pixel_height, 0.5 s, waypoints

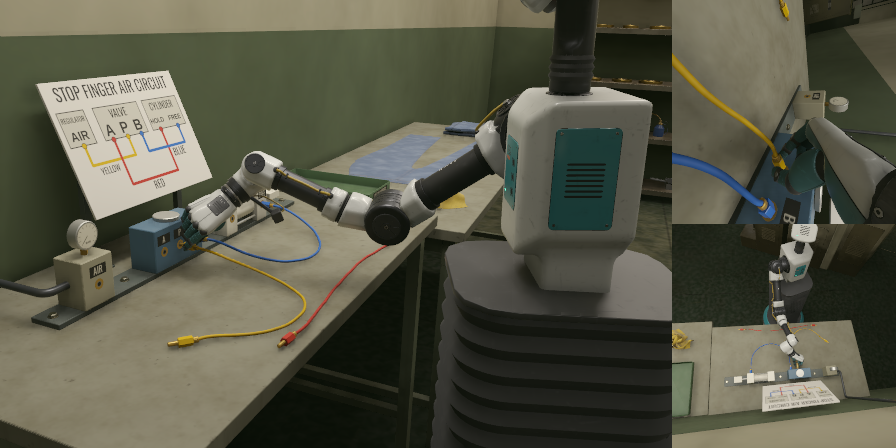R -314 496 1326, -61 74 28, -40 2 -92, 5, tips 16 32 124, 16 58 125, 7 45 63, -10 43 56, -22 42 51. Base. Camera 557, 1 31 95, 100 -3 0

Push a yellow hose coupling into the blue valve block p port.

R189243061500500500495t500518494i503483493m500500500r500500500l500500500 B500500500
